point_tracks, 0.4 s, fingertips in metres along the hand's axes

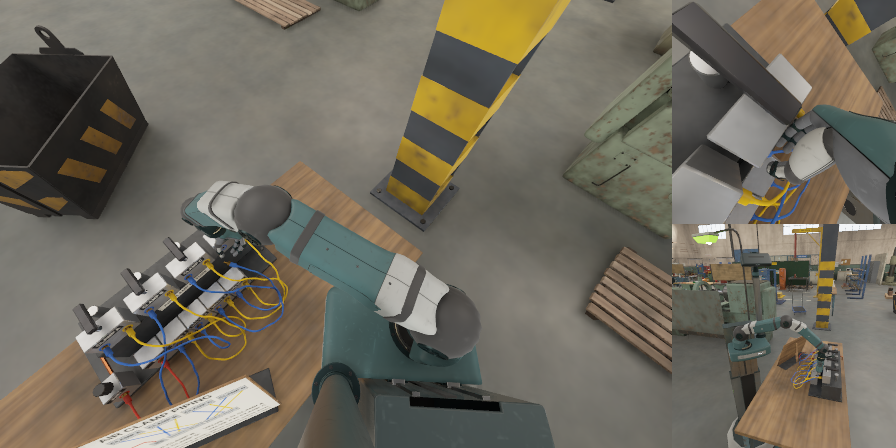R -369 98 859, -33 79 52, 67 -19 72, 25, tips 15 27 124, 21 67 125, 4 67 125. Base. Head 3 63. Camera 1811, 0 -45 -89
0: (231.1, 224.1, 0.796)
1: (220.5, 253.5, 0.843)
2: (233.4, 249.9, 0.875)
3 thumb: (0.015, 0.027, 0.124)
4 index: (0.021, 0.067, 0.125)
5 middle: (0.004, 0.067, 0.125)
base: (0.000, 0.000, 0.000)
head: (0.050, 1.100)

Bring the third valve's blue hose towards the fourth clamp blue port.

0: (237.7, 226.6, 0.799)
1: (222.8, 253.8, 0.843)
2: (234.6, 249.5, 0.880)
4 index: (0.021, 0.066, 0.125)
